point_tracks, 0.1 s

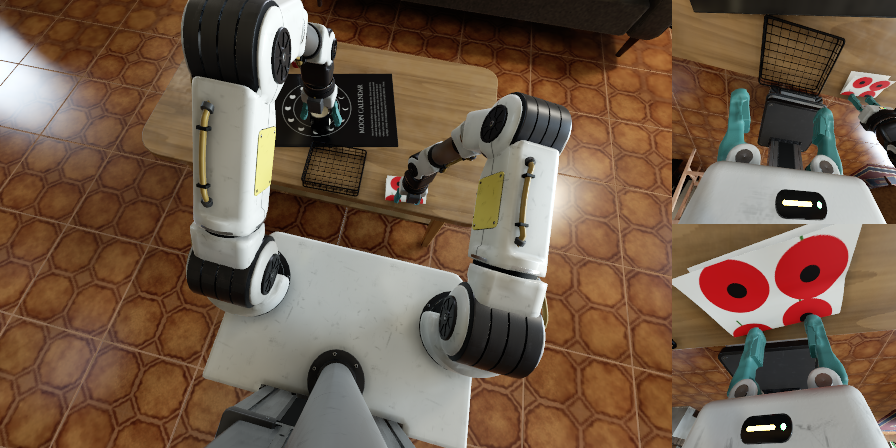R 214 -75 914, 0 36 93, 99 10 -4, 45. L -37 -266 754, 0 36 93, 97 22 -9, 72. Camera 848, 0 -36 -93
0: (416.2, 178.1, 0.802)
1: (395.4, 196.9, 0.915)
2: (417.0, 199.0, 0.913)
10: (317.4, 76.9, 0.643)
11: (338.0, 119.6, 0.750)
12: (302.2, 112.4, 0.758)

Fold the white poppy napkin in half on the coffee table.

0: (414.8, 180.8, 0.812)
1: (394.4, 199.1, 0.925)
2: (415.8, 201.1, 0.923)
10: (317.4, 76.9, 0.643)
11: (338.0, 119.6, 0.750)
12: (302.2, 112.5, 0.759)
